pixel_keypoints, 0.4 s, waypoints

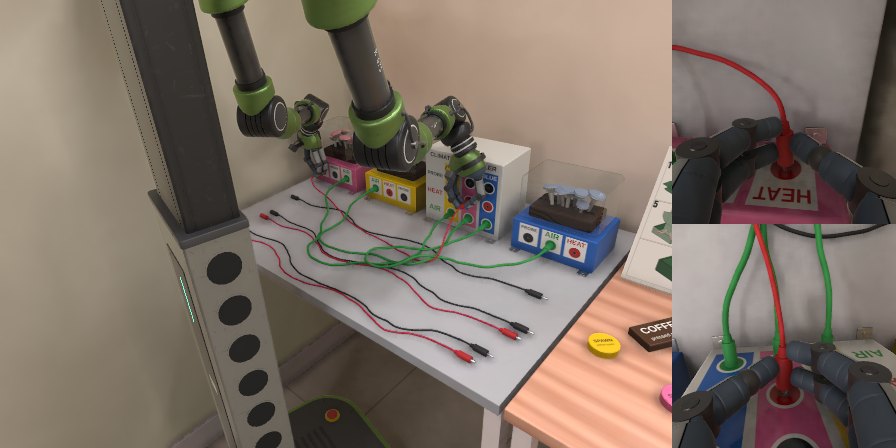R 330 -55 1257, 7 80 59, -75 -35 56, 5, tips 0 -12 144, 12 10 146, -12 11 146. L -64 -179 1658, 21 87 45, -60 -25 76, 5, tips 0 13 144, 12 -10 146, -12 -10 146. Base. Camera 701, -10 -87 -49

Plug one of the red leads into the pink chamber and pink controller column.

R633402505631465507625462504t500519490i500485493m500485493 L474369504481418502485418506t500481491i500515494m500516493 B500500500
